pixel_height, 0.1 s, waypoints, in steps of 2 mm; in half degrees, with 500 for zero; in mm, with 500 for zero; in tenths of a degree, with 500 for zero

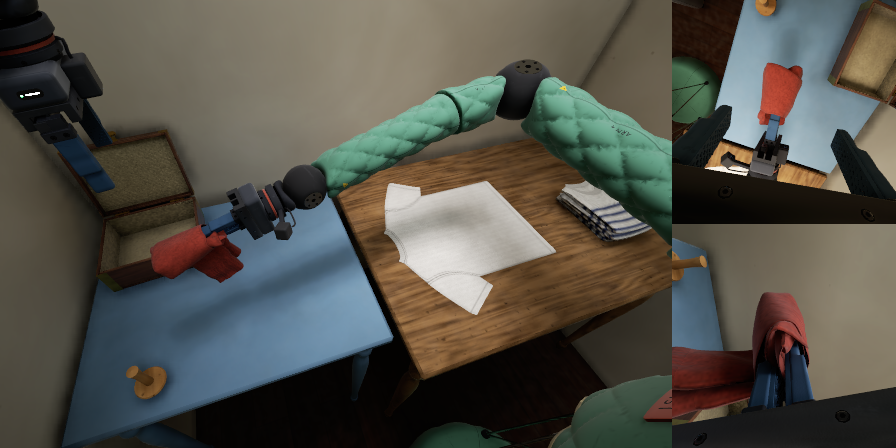R -244 434 351, -88 16 -45, -8 -98 -19, 5. L -303 235 319, 0 100 0, -46 0 89, 95. Base. Camera 1522, 0 75 66, 100 0 0

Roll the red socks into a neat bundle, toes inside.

R204237540539493519496 L099157644500501500500 B500500500
